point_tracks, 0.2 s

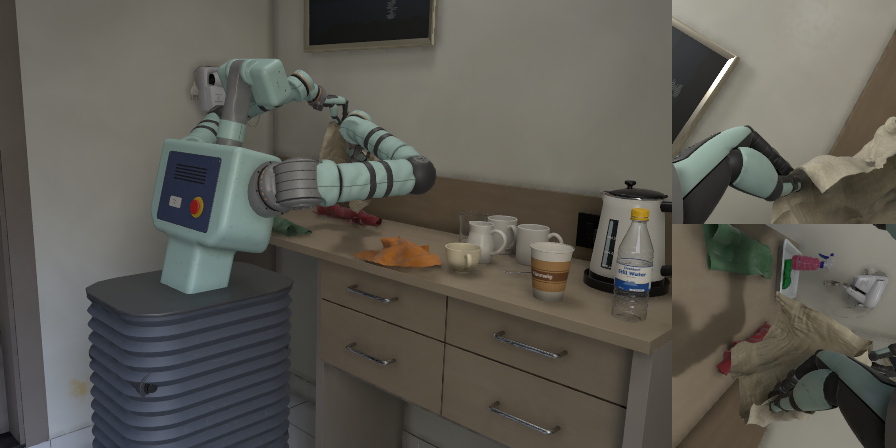R 99 -174 1903, 62 52 59, -60 -17 78, 0, tips 11 34 106, 19 39 105, 4 42 106. L 25 -312 1976, 28 77 57, -79 53 -32, 0, tips 13 -29 105, 15 -39 104, 2 -37 105. Base. Camera 1259, 2 -98 -20
0: (343.9, 140.2, 1.832)
1: (370.5, 164.7, 1.895)
2: (366.2, 164.1, 1.910)
3: (0.011, 0.034, 0.106)
4: (0.019, 0.039, 0.105)
5: (0.004, 0.042, 0.106)
10: (332.1, 87.6, 1.908)
11: (340.6, 123.8, 1.973)
12: (345.7, 120.7, 1.979)
13: (0.013, -0.029, 0.105)
14: (0.015, -0.039, 0.104)
15: (0.002, -0.037, 0.105)
base: (0.000, 0.000, 0.000)

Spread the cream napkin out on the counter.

0: (349.8, 135.3, 1.823)
1: (375.6, 161.6, 1.884)
2: (371.3, 161.0, 1.900)
3: (0.015, 0.058, 0.097)
4: (0.016, 0.027, 0.099)
5: (0.004, 0.034, 0.102)
10: (334.4, 89.4, 1.908)
11: (342.5, 125.8, 1.971)
12: (348.0, 123.1, 1.976)
13: (0.014, -0.048, 0.099)
14: (0.017, -0.030, 0.101)
15: (0.004, -0.033, 0.103)
